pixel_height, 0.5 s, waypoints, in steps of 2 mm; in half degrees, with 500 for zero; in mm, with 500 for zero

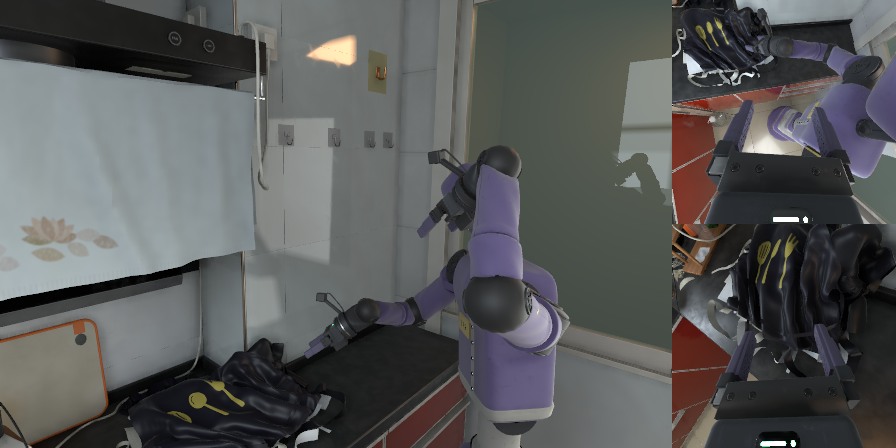R -60 503 996, -82 58 -2, 9 16 98, 68. L 198 138 763, -33 68 65, 87 -6 50, 68. Camera 1506, 0 17 99, 100 -1 0

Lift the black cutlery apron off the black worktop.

R316352491516509489500 L438227684
